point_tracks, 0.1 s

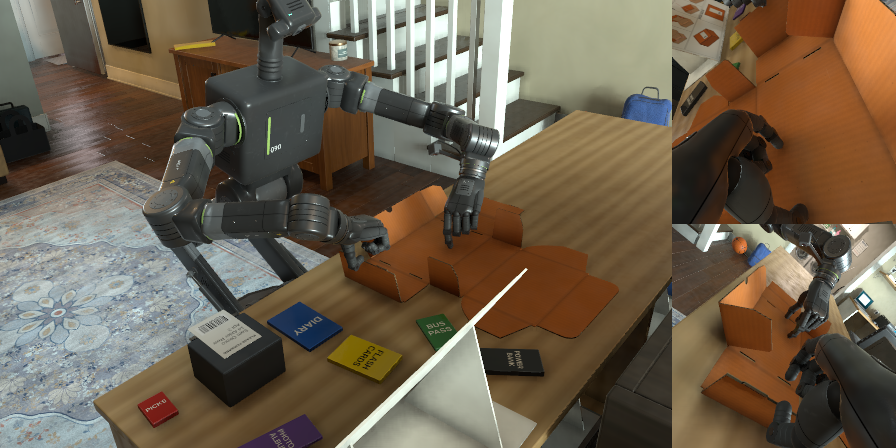R 66 71 1234, 27 76 59, 67 -59 45, 13, tips 16 28 103, 17 69 108, 6 44 74, -10 40 66, -21 39 60. L 276 27 1405, 8 87 48, 48 -46 75, 45, tips 14 -5 121, 15 -87 122, 6 -44 74, -10 -40 66, -22 -39 59. Base. Camera 728, -6 -88 -48
0: (352.5, 212.3, 1.163)
1: (362.3, 263.1, 1.227)
2: (372.8, 253.2, 1.241)
3: (0.016, 0.028, 0.103)
4: (0.017, 0.069, 0.108)
5: (0.006, 0.044, 0.074)
6: (-0.010, 0.040, 0.066)
7: (-0.021, 0.039, 0.060)
10: (456.2, 187.9, 1.347)
11: (460.0, 228.3, 1.429)
12: (450.5, 241.7, 1.381)
13: (0.014, -0.005, 0.121)
14: (0.015, -0.087, 0.122)
15: (0.006, -0.044, 0.074)
16: (-0.010, -0.040, 0.066)
17: (-0.022, -0.039, 0.059)
base: (0.000, 0.000, 0.000)

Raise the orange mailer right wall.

0: (352.0, 218.7, 1.170)
1: (361.2, 269.8, 1.232)
2: (371.7, 260.0, 1.247)
3: (0.017, 0.027, 0.106)
4: (0.018, 0.064, 0.108)
5: (0.006, 0.043, 0.074)
10: (455.0, 194.2, 1.351)
11: (459.6, 232.1, 1.438)
12: (449.1, 247.6, 1.387)
13: (0.015, -0.005, 0.121)
14: (0.016, -0.096, 0.122)
15: (0.005, -0.044, 0.074)
16: (-0.010, -0.041, 0.066)
base: (0.000, 0.000, 0.001)
